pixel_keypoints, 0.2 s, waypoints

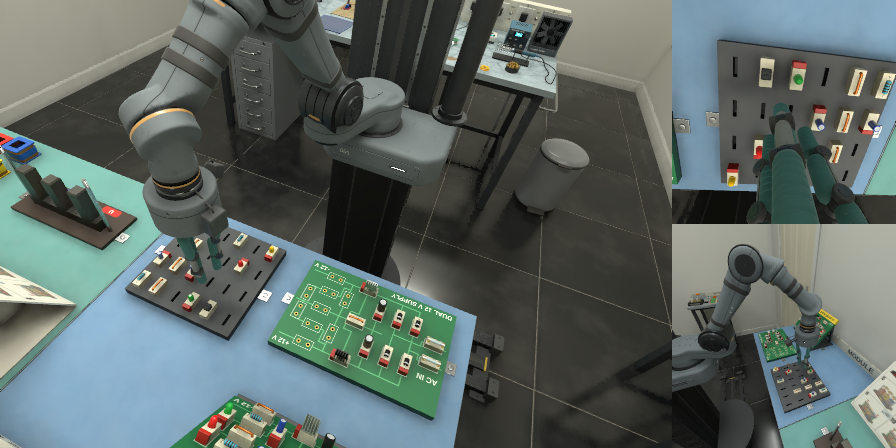R -238 78 674, -8 67 74, -89 28 -36, 26. Base. Camera 1466, 9 -67 -73

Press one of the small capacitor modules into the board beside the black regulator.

R324474525355539517328545527 B500500500
